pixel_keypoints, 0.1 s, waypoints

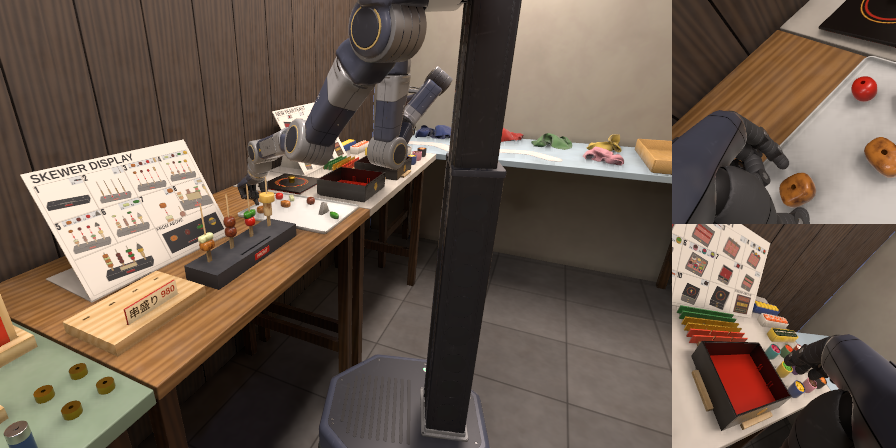R 256 -364 1481, -8 74 67, -25 -67 70, 96, tips 15 -12 123, 21 106 124, 4 106 125, -13 107 122, -28 104 102. L -247 -67 1346, 14 86 49, 68 28 -68, 25, tips 15 -19 124, 15 -74 126, 6 -43 75, -10 -40 66, -21 -39 59. Base. Camera 497, -1 -92 -39

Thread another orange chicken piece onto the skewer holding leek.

R576302500575361500563338500t500500500 L417425504427476509423473500t500488500i500512500m500501500r500500499l500500500 B500500500
